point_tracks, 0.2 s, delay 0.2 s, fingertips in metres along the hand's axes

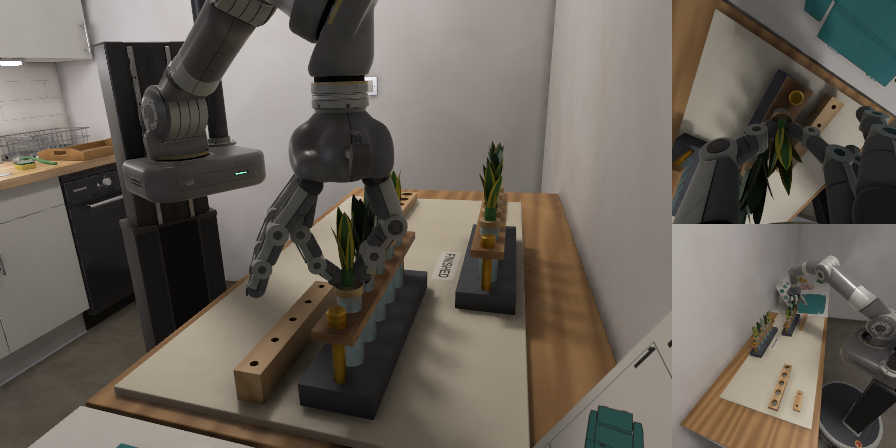R 10 48 546, 3 96 29, -99 7 -12, 11, tips 0 -21 176, 30 101 173, 0 13 178, -30 100 173. Camera 380, -5 -95 -30
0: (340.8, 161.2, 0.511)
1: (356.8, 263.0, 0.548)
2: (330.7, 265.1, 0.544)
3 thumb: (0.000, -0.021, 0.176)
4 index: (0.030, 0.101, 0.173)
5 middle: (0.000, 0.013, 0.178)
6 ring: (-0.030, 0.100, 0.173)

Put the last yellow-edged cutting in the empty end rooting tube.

0: (340.7, 155.8, 0.509)
1: (360.5, 258.1, 0.547)
2: (326.7, 260.7, 0.542)
3 thumb: (0.000, -0.026, 0.176)
5 middle: (0.000, 0.018, 0.178)
6 ring: (-0.030, 0.101, 0.173)
